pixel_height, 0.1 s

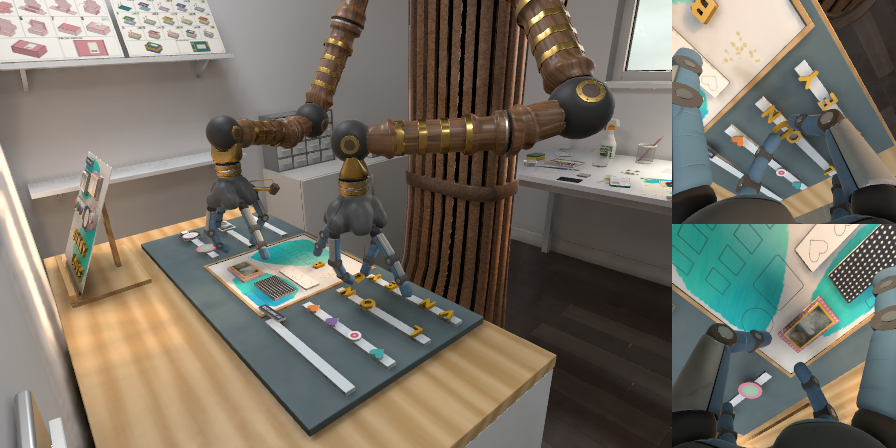R -276 427 1002, -1 100 -1, -79 -1 -61, 54, tips 0 -38 178, 139 0 163, 0 36 178, -141 0 162. L 21 428 806, 0 100 0, 75 0 66, 23, tips 0 21 179, 134 0 167, 0 -21 179, -134 0 166. Base. Camera 505, -2 36 93, 100 6 0

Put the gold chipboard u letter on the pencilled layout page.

R234235078502500500498t500501500i502500499m500498499r499500500 L349266078500500500485t500497498i500500500m501502499r500500500 B500500500
